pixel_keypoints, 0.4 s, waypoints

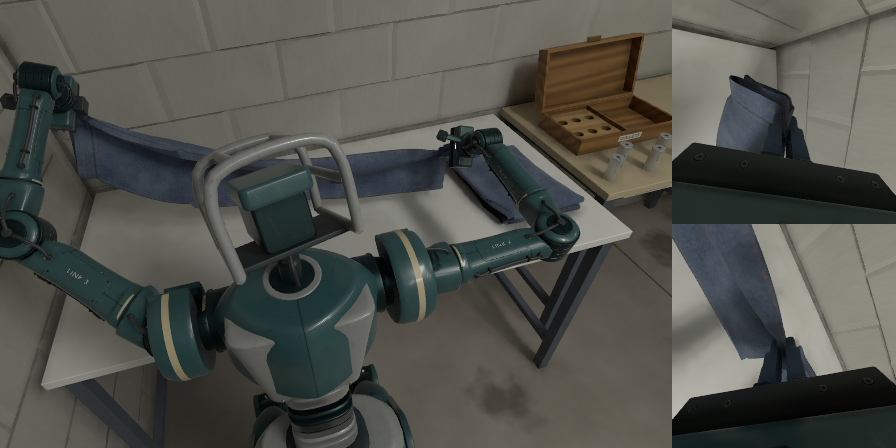R 320 -215 1231, -28 -3 96, 4 -100 -2, 8. L -615 -247 981, -27 12 96, -1 -99 12, 7. Base. Camera 1673, -7 -74 -67

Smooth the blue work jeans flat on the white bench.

R623369528600382524600372524 L225305503241329500241341502 B500500500
